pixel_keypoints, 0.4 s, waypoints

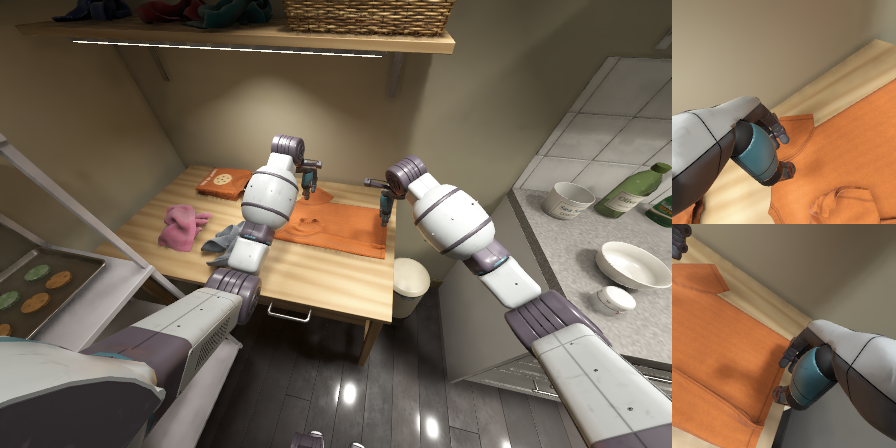R 179 -24 831, -5 81 59, 20 -57 80, 35, tips 21 30 153, 30 86 155, 6 86 154. L -111 -131 920, -4 76 65, -21 63 -75, 34, tips 21 -31 153, 30 -86 154, 6 -86 155. Base. Head 12 48. Camera 1507, 0 -67 -74

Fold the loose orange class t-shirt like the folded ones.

R552437585547481601547464595t500500500i500500500m500500500 L478404590478444601481433591t500500500i500500500m500501500 B500500500
